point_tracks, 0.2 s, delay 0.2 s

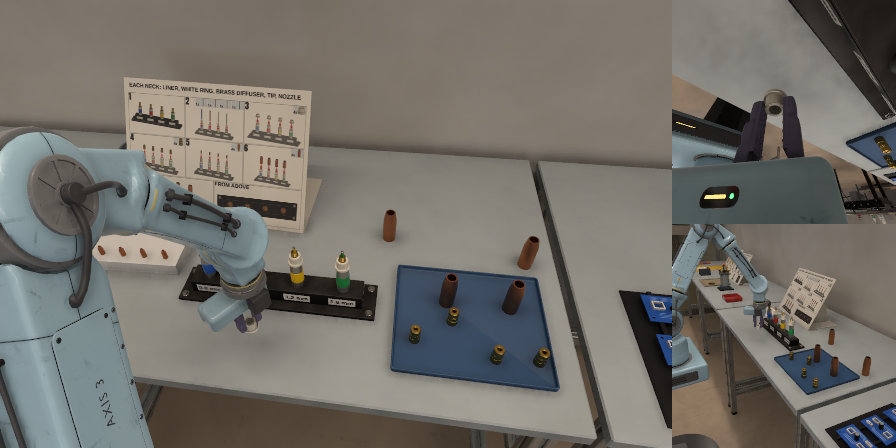R -140 156 777, 3 71 70, 71 -51 49, 20. Base. Camera 717, -3 -71 -70
0: (240.1, 269.7, 0.692)
1: (243.1, 322.1, 0.767)
2: (261.6, 307.9, 0.786)
base: (0.000, 0.000, 0.000)

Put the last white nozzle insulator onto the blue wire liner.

0: (219.0, 216.4, 0.651)
1: (228.4, 273.4, 0.730)
2: (239.7, 267.8, 0.738)
